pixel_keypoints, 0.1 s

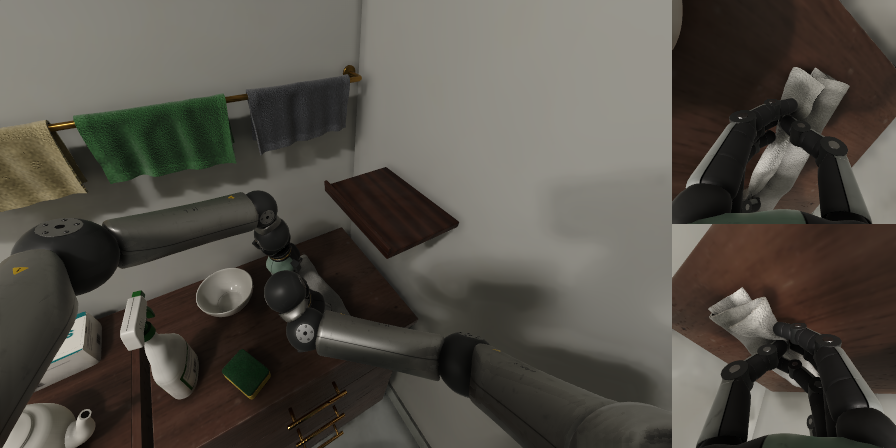R -52 233 713, 18 46 87, -98 18 11, 1, tips 0 -5 144, 23 -2 144, 0 13 148, -23 -7 143. L -131 150 805, 5 55 83, 56 -70 43, 1, tips 0 5 143, 23 5 143, 0 -13 149, -23 -16 144. Base. Head -8 42. Camera 706, 0 -74 -67

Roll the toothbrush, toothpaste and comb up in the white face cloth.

R465620508481635506476635505t500513493i500499499m500487495r500499500 L446550506456574503453580507t500490494i500500499m500517494r500499500
